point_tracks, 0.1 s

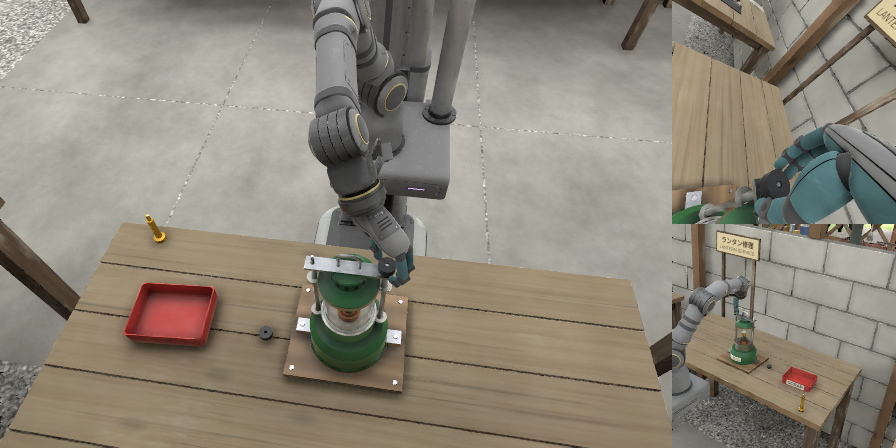R 79 62 672, 1 59 81, 60 64 -48, 32, tips 14 17 105, 18 62 105, 3 61 106. Base. Camera 868, -2 -60 -80
0: (394.7, 215.8, 0.576)
1: (375.8, 252.2, 0.685)
2: (398.3, 275.5, 0.660)
3: (0.014, 0.017, 0.105)
4: (0.018, 0.062, 0.105)
5: (0.003, 0.061, 0.106)
base: (0.000, 0.000, 0.000)

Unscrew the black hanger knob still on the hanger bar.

0: (393.3, 216.0, 0.576)
1: (384.2, 249.9, 0.688)
2: (388.4, 279.2, 0.657)
3: (0.013, 0.017, 0.105)
4: (0.017, 0.061, 0.105)
